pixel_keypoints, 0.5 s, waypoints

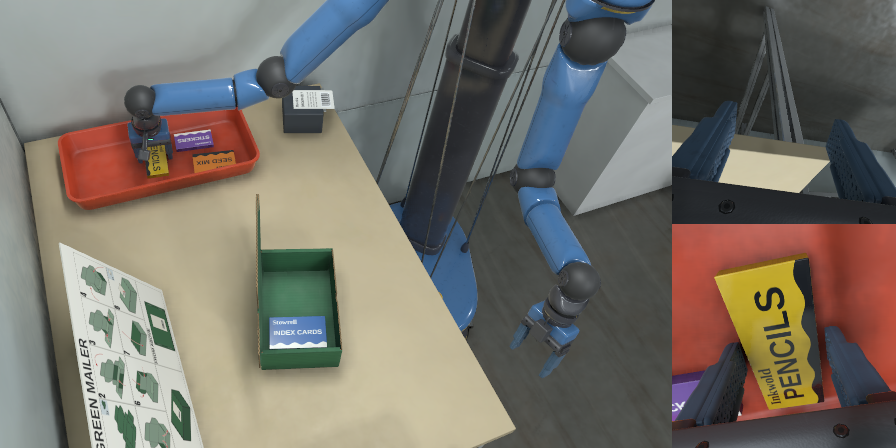R -480 -183 1581, -13 45 88, -96 16 -22, 66. L 423 288 1295, -24 79 56, 56 59 -59, 75. Base. Camera 1996, 8 -59 -80

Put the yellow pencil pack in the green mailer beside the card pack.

R314356500332393499308398501 L717638500 B500500500
